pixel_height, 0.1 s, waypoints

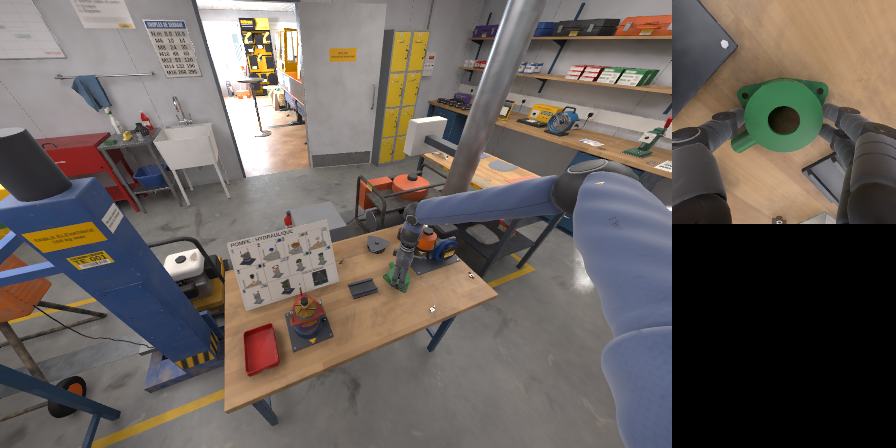R 291 849 654, 0 100 0, -39 -1 -92, 97, tips 0 -61 177, 15 58 178, -15 59 178. Base. Camera 884, 0 64 77, 100 0 0

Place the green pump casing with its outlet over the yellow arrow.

R398274035500499499474t500517500i500487500m500485500 B499500500
